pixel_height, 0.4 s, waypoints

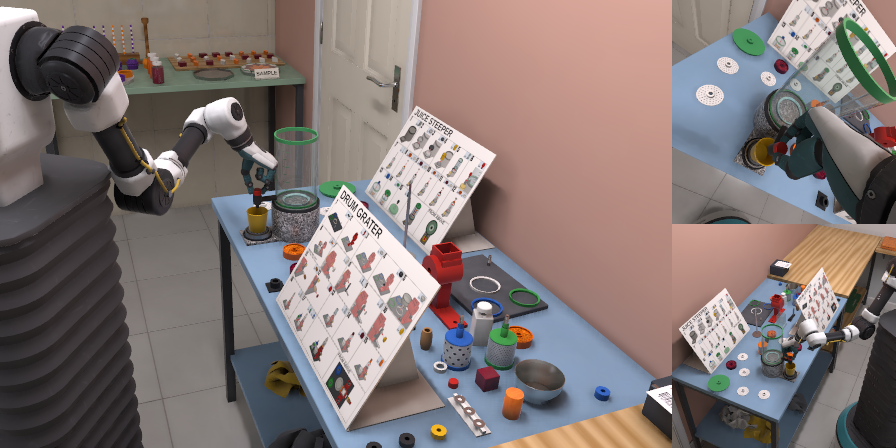R -175 686 1537, -13 99 -4, 92 13 36, 5, tips 16 34 123, 15 63 123, 7 45 62, -10 43 56, -22 42 51. Base. Camera 822, 2 45 89, 100 -4 0

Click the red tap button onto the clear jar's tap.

R256189137500500499495t505542475i509458476m500500500r500499501l500500500 B500500500
